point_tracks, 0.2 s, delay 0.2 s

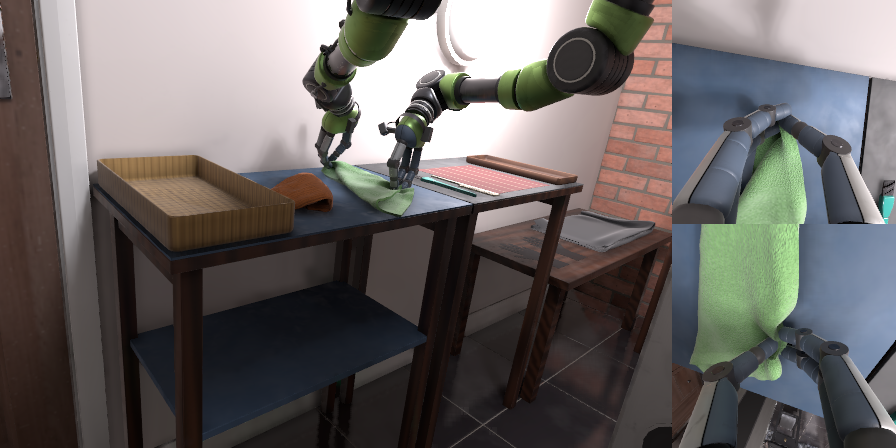R 136 -87 1015, -24 97 11, 54 4 84, 1, tips 0 -15 145, 12 3 146, -12 3 146. L -14 -156 1115, -22 71 67, 78 -29 56, 0, tips 0 3 144, 12 0 147, -12 -10 147. Base. Camera 1026, 9 -94 -32
0: (411.0, 129.3, 1.002)
1: (394.9, 182.8, 1.006)
2: (399.0, 183.9, 1.024)
3: (0.000, -0.015, 0.145)
4: (0.012, 0.003, 0.146)
5: (-0.012, 0.003, 0.146)
10: (340.7, 115.1, 1.034)
11: (332.5, 157.3, 1.120)
12: (326.0, 159.0, 1.109)
13: (0.000, 0.003, 0.144)
14: (0.012, 0.000, 0.147)
15: (-0.012, -0.010, 0.147)
base: (0.000, 0.000, 0.000)

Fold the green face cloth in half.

0: (413.7, 111.8, 0.990)
1: (397.7, 166.1, 0.995)
2: (401.6, 167.4, 1.012)
3: (0.000, 0.006, 0.135)
4: (0.012, -0.013, 0.138)
5: (-0.012, -0.013, 0.138)
10: (340.7, 115.2, 1.035)
11: (332.5, 157.4, 1.121)
12: (326.0, 159.1, 1.110)
13: (0.000, -0.004, 0.141)
14: (0.012, 0.008, 0.142)
15: (-0.012, -0.002, 0.144)
